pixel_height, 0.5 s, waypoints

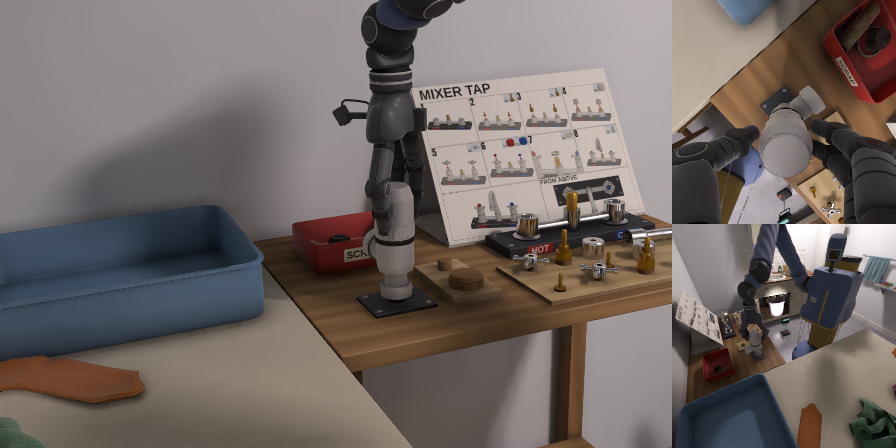R 68 366 1183, 0 100 0, 37 0 93, 64, tips 0 -44 176, 15 42 178, -15 43 178. Base. Camera 513, -1 31 95, 100 5 0

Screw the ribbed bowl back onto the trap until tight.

R393210147500437500471t500520496i500482497m500484498 B500500500
